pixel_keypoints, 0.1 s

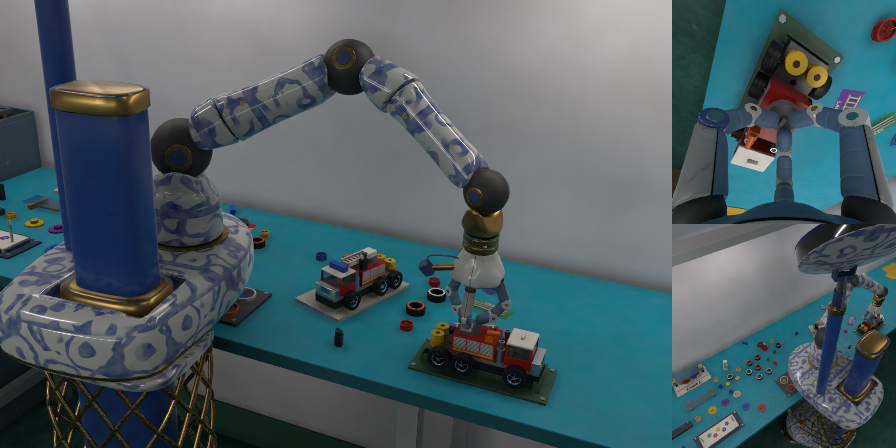R 239 177 1331, -2 91 41, 42 -36 83, 13, tips 0 -15 131, 13 8 131, -12 7 131. Base. Camera 757, 2 -92 -39

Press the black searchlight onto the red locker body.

R640553499630654495637635502t500495501i505502501m494503501 B500500500
